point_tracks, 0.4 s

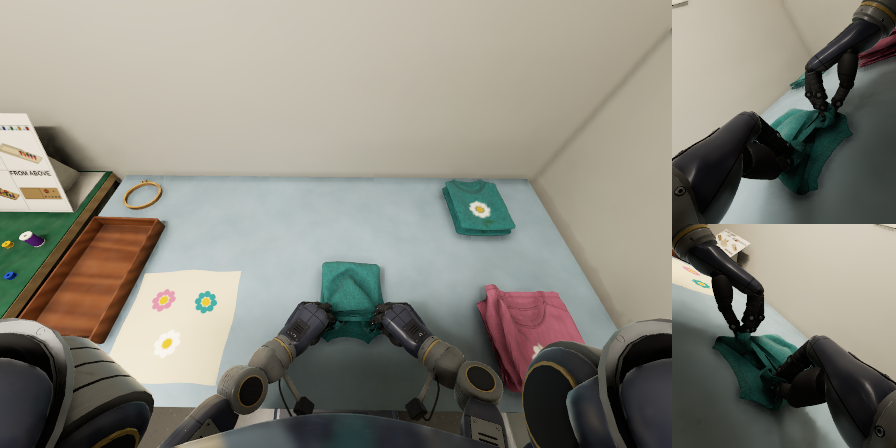R 101 241 609, -35 24 91, -50 -87 3, 0, tips 15 39 124, 22 51 126, 3 51 126, -13 47 121, -28 49 109. L -18 239 609, 35 24 90, -51 86 -3, 0, tips 15 -42 125, 21 -53 126, 3 -52 126, -12 -47 122, -28 -49 109. Base. Head 0 55. Camera 680, 0 -57 -82
0: (405.8, 328.2, 0.500)
1: (378.1, 324.5, 0.609)
2: (374.0, 317.3, 0.609)
3: (0.015, 0.039, 0.124)
4: (0.022, 0.051, 0.126)
5: (0.003, 0.051, 0.126)
6: (-0.013, 0.047, 0.121)
7: (-0.028, 0.049, 0.109)
10: (305.1, 327.3, 0.500)
11: (325.7, 323.8, 0.608)
12: (329.9, 316.7, 0.609)
13: (0.015, -0.042, 0.125)
14: (0.021, -0.053, 0.126)
15: (0.003, -0.052, 0.126)
16: (-0.012, -0.047, 0.122)
17: (-0.028, -0.049, 0.109)
base: (0.000, 0.000, 0.000)
head: (0.001, 0.960)

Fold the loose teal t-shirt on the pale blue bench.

0: (408.1, 333.2, 0.497)
1: (379.9, 328.5, 0.606)
2: (375.8, 321.3, 0.606)
3: (0.017, 0.056, 0.118)
4: (0.020, 0.038, 0.121)
5: (0.004, 0.047, 0.123)
10: (302.8, 333.0, 0.498)
11: (323.9, 328.5, 0.606)
12: (328.1, 321.3, 0.606)
13: (0.020, -0.076, 0.107)
14: (0.019, -0.031, 0.116)
15: (0.005, -0.043, 0.120)
